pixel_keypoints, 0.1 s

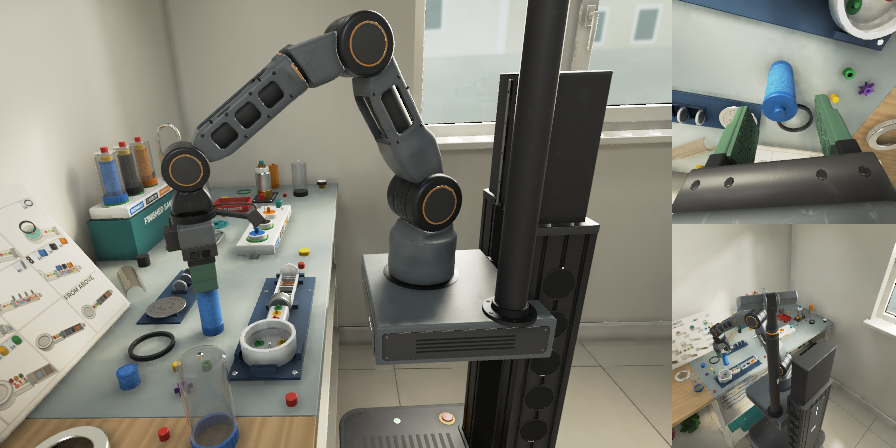R -226 87 690, 4 94 35, 36 31 -88, 60. Base. Camera 427, -4 -94 -35

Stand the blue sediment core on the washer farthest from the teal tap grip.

R357481506366565506370594506
